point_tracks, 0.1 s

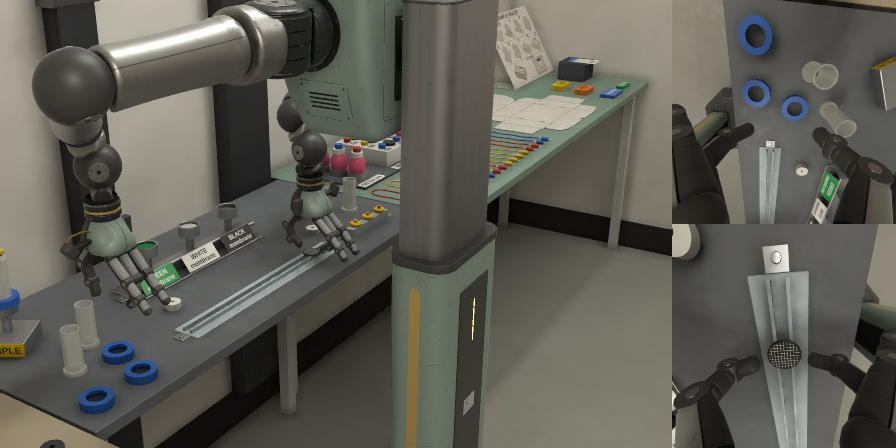R -55 56 1950, 1 93 37, 84 20 -51, 49, tips 0 -34 130, 23 102 129, 0 33 132, -23 102 129. L -381 122 1489, 1 93 37, -84 -19 50, 66, tips 0 42 141, 23 -103 129, 0 -41 142, -23 -101 131. Base. Camera 806, -1 -93 -38
0: (309.4, 197.6, 1.906)
1: (297.7, 244.8, 1.968)
2: (323.2, 251.3, 1.932)
3: (0.000, -0.034, 0.130)
4: (0.023, 0.102, 0.129)
5: (0.000, 0.033, 0.132)
6: (-0.023, 0.102, 0.129)
10: (104.3, 229.7, 1.445)
11: (94.4, 288.8, 1.511)
12: (130.2, 300.6, 1.468)
13: (0.000, 0.042, 0.141)
14: (0.023, -0.103, 0.129)
15: (0.000, -0.041, 0.142)
16: (-0.023, -0.101, 0.131)
base: (0.000, 0.000, 0.000)

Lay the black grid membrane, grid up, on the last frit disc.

0: (309.6, 200.2, 1.908)
1: (300.6, 247.9, 1.966)
2: (320.8, 253.1, 1.938)
3: (0.000, -0.026, 0.129)
4: (0.023, 0.102, 0.130)
5: (0.000, 0.024, 0.131)
10: (104.4, 229.7, 1.445)
11: (94.3, 288.7, 1.511)
12: (130.3, 300.6, 1.468)
13: (0.000, 0.043, 0.141)
14: (0.023, -0.102, 0.129)
16: (-0.023, -0.104, 0.128)
